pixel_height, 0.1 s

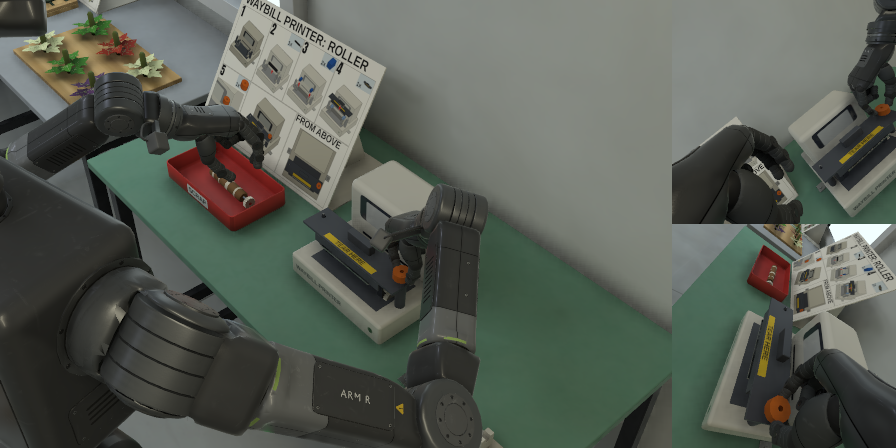R 100 929 934, 0 100 -1, -40 1 92, 11, tips 12 29 124, 16 67 125, 6 43 72, -10 40 64, -21 39 58. L -153 810 1049, 34 94 7, -84 34 -42, 30, tips 14 -24 124, 24 -69 125, 6 -69 125, -10 -40 66, -22 -39 60. Base. Camera 1052, 0 66 75, 100 1 0

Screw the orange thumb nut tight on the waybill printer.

R401270124500558500489t506516496i502484496m500500497r500500497l501500498 L241166242t500500500i500500500m500500500l500500500 B500500500
